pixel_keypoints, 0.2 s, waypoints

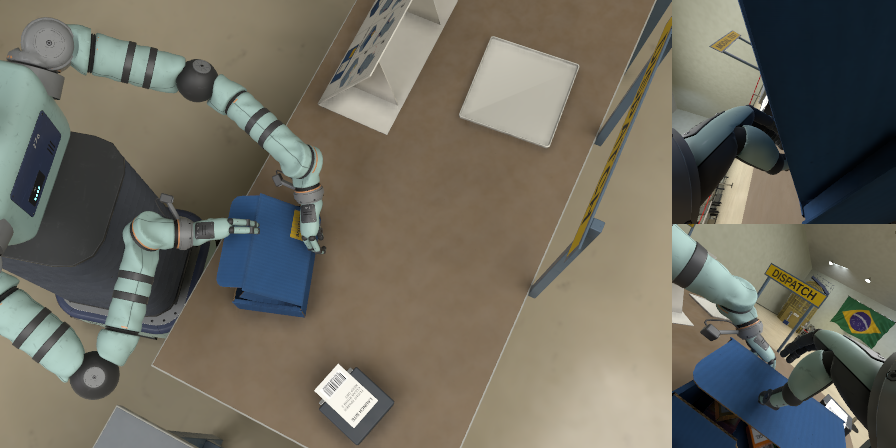R -198 10 1537, 56 6 83, 83 -8 -55, 55, tips 13 6 105, 18 74 105, 4 74 105. L -37 41 1637, 32 52 79, 8 -85 52, 16, tips 13 -25 104, 18 -54 105, 3 -54 105. Base. Camera 2422, -6 -30 -95

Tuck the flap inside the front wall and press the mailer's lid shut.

R379506507399513509430509511t500500500i500500500m500500500 L464484500483513501482538499t501500500i500500500m500501499 B500499500
